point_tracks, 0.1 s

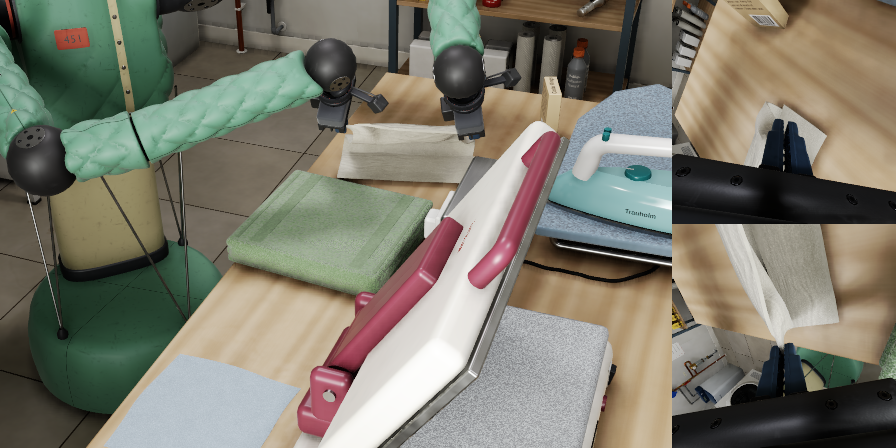R 10 -187 1817, 9 38 92, -20 91 -36, 4. L 253 -172 1785, 24 38 89, 5 91 -40, 4. Camera 957, -2 -83 -56
0: (334.4, 90.8, 1.707)
1: (341.6, 117.8, 1.821)
2: (339.1, 129.0, 1.813)
10: (464.8, 97.4, 1.678)
11: (473.2, 135.3, 1.780)
12: (471.9, 124.0, 1.790)

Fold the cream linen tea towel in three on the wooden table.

0: (332.5, 104.8, 1.701)
1: (339.8, 130.1, 1.816)
2: (337.5, 140.9, 1.808)
10: (463.6, 110.9, 1.673)
11: (472.0, 147.9, 1.776)
12: (470.5, 135.1, 1.786)
